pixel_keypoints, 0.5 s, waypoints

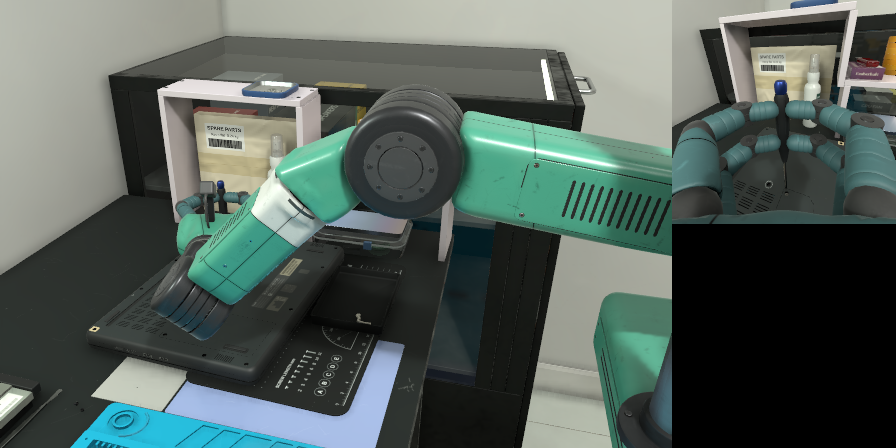R -168 -28 886, -4 -44 90, 100 -1 3, 5, tips 18 -11 130, 18 9 130, -18 10 129, -18 -11 130. Camera 1280, 0 -90 -44

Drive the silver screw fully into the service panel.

R423511522380470493392465503t500509495i499481484m499480485r499521486
